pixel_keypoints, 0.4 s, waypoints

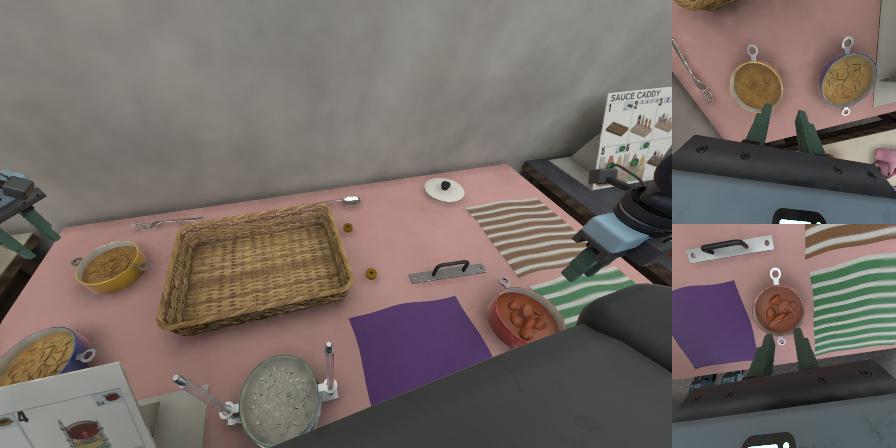R 411 78 444, -1 69 72, 96 -19 19, 27. L -545 35 484, 0 70 72, -30 68 -67, 34. Base. Head -18 46. Camera 1368, 0 -70 -72

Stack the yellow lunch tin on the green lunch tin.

R817519556746587551771583539 L154466555202552550222523541 B499500500
